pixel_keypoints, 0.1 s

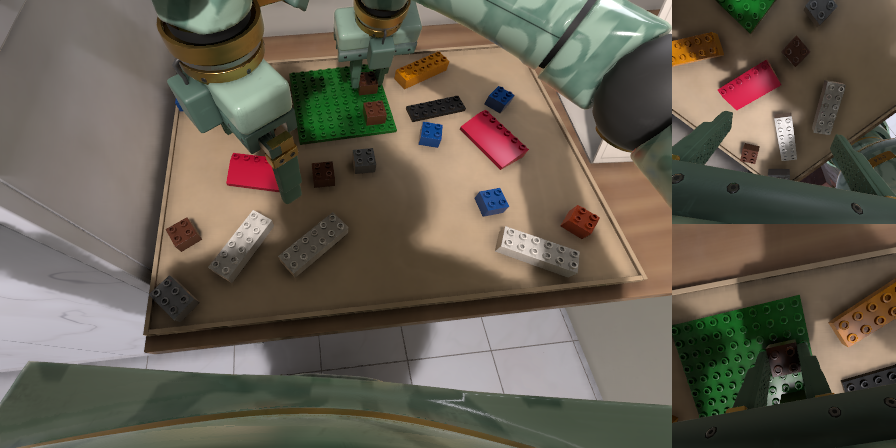R 52 -245 541, -3 21 98, 99 -15 6, 30. L -85 -76 355, 1 43 90, 63 70 -34, 110. Base. Head 4 64. Camera 421, 0 -44 -90

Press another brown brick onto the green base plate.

R540199514523287512536285509
